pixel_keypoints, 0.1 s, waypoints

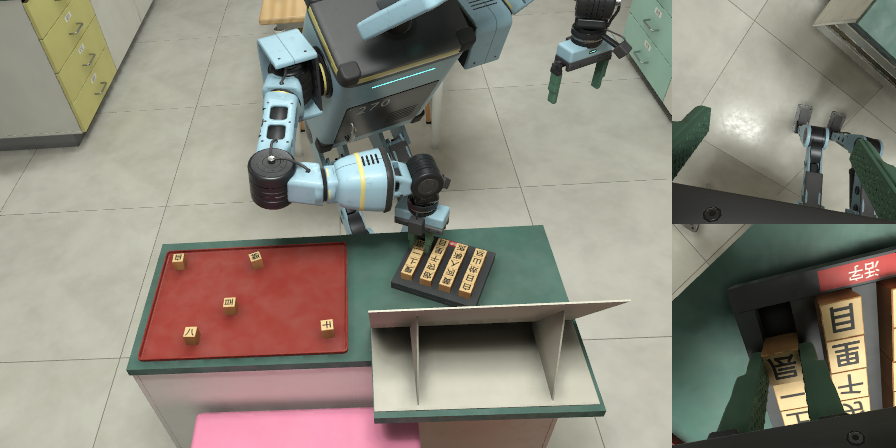R 194 48 1361, 7 70 71, 90 26 -35, 25. L 541 -304 1339, 8 70 71, -91 33 -23, 110. Base. Camera 1056, -8 -70 -71

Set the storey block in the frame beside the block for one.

R585475501579530498587533504 B500500500
